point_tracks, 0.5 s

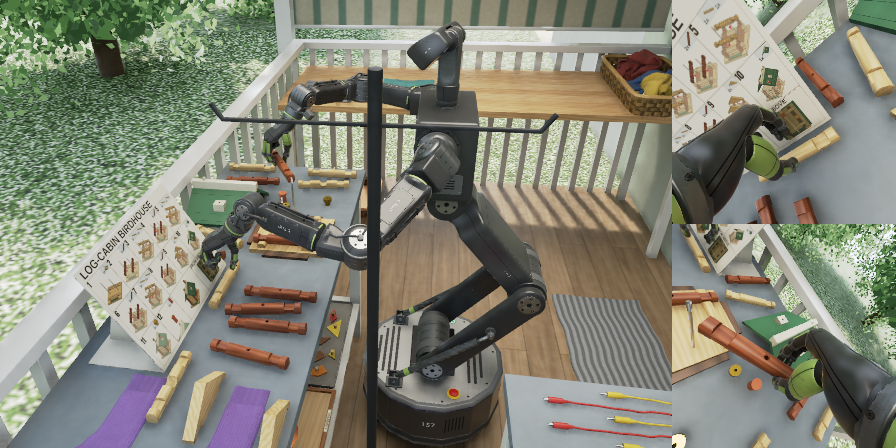R -189 -212 1821, 4 86 52, -93 22 -31, 18, tips 16 30 124, 24 64 125, 7 63 125, -10 43 56, -22 42 51. L -308 111 1496, 3 85 52, 98 7 -17, 36, tips 15 -21 124, 23 -73 125, 6 -72 126, -10 -40 66, -22 -39 59. Base. Camera 942, -3 -85 -53
0: (274.6, 124.8, 1.759)
1: (283.5, 158.0, 1.827)
2: (272.4, 160.2, 1.815)
3: (0.016, 0.030, 0.124)
4: (0.024, 0.064, 0.125)
5: (0.007, 0.063, 0.125)
6: (-0.010, 0.043, 0.056)
7: (-0.022, 0.042, 0.051)
10: (215.6, 226.2, 1.433)
11: (231.6, 264.5, 1.491)
12: (212.1, 262.7, 1.501)
13: (0.015, -0.021, 0.124)
14: (0.023, -0.073, 0.125)
15: (0.006, -0.072, 0.126)
16: (-0.010, -0.040, 0.066)
17: (-0.022, -0.039, 0.059)
base: (0.000, 0.000, 0.000)

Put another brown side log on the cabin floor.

0: (274.9, 126.3, 1.715)
1: (281.1, 160.3, 1.784)
2: (275.7, 162.6, 1.770)
3: (0.018, 0.054, 0.115)
4: (0.022, 0.050, 0.121)
5: (0.006, 0.052, 0.120)
7: (-0.021, 0.041, 0.051)
10: (215.5, 226.3, 1.433)
11: (231.6, 264.6, 1.491)
12: (212.1, 262.8, 1.501)
13: (0.016, -0.020, 0.124)
16: (-0.010, -0.040, 0.065)
